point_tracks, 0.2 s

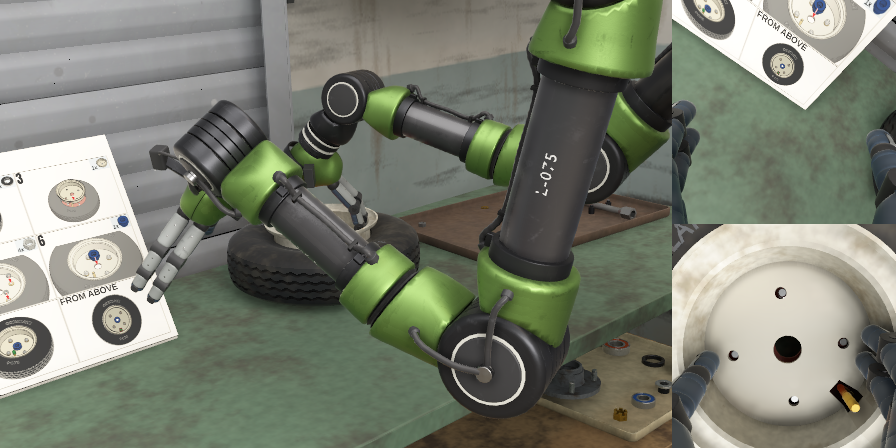R -26 8 1451, 8 84 53, 99 -2 -12, 109, tips 0 -61 148, 12 67 147, -12 64 148. L -191 37 1134, -45 66 60, 36 -48 80, 126, tips 0 75 146, 12 -74 146, -12 -74 146. Base. Camera 505, -4 -96 -29
0: (311.2, 161.0, 1.388)
1: (278.0, 229.3, 1.459)
2: (359.7, 227.5, 1.443)
3: (0.000, -0.061, 0.148)
4: (0.012, 0.067, 0.147)
5: (-0.012, 0.064, 0.148)
10: (215.6, 185.8, 1.062)
11: (207.5, 224.5, 1.192)
12: (147.8, 284.9, 1.075)
13: (0.000, 0.075, 0.146)
14: (0.012, -0.074, 0.146)
15: (-0.012, -0.074, 0.146)
base: (0.000, 0.000, 0.000)

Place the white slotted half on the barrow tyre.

0: (312.1, 160.3, 1.387)
1: (273.6, 228.8, 1.459)
2: (366.1, 226.7, 1.442)
3: (0.000, -0.100, 0.129)
4: (0.012, 0.093, 0.135)
5: (-0.012, 0.105, 0.125)
10: (215.8, 185.8, 1.061)
11: (207.6, 224.4, 1.192)
12: (147.9, 284.8, 1.075)
13: (0.000, 0.074, 0.146)
15: (-0.012, -0.073, 0.147)
